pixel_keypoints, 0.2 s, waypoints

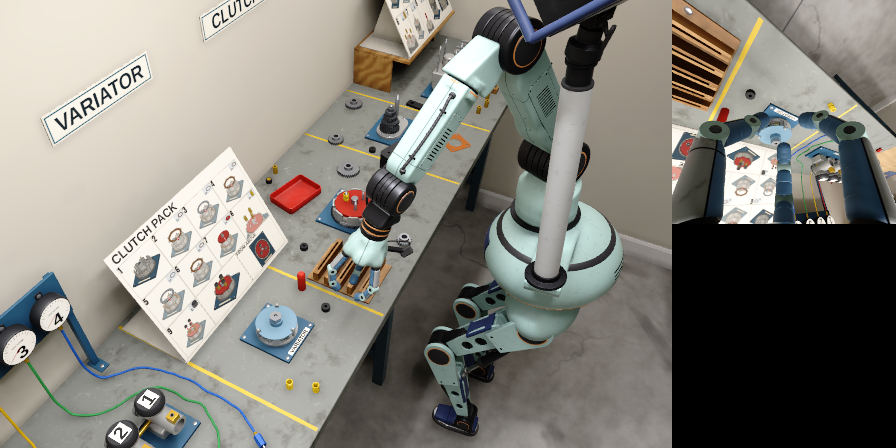R 30 134 1227, -30 78 54, -31 46 -83, 39, tips 0 -27 147, 24 14 146, -24 14 146. Base. Camera 1111, 0 -71 -71

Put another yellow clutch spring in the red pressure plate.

R531528500517579502509604498t500500500i501500500m499501500 B493532500
